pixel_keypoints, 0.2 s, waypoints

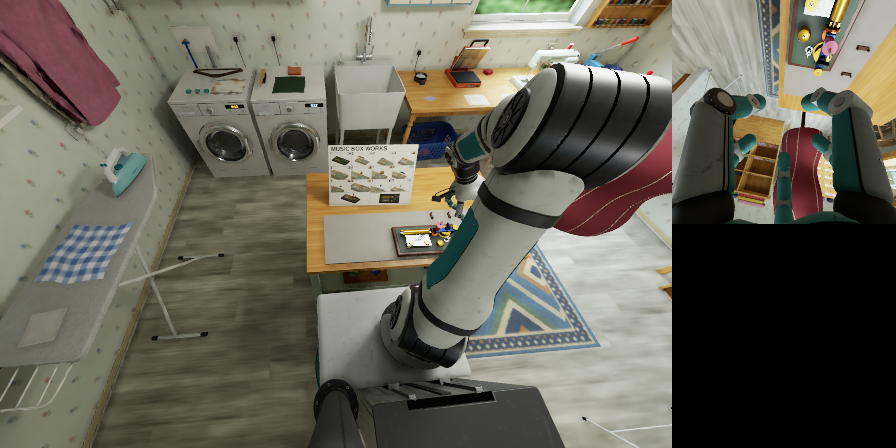R 464 -58 770, 50 54 68, 62 -77 16, 76, tips 0 -47 146, 44 -14 147, 27 37 146, -27 37 147, -44 -14 147. Base. Camera 941, 1 -54 -84

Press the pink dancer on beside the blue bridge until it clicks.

R632425392650472378649425394t500499500i502499500m501501500r499501500l498500500 B500500500
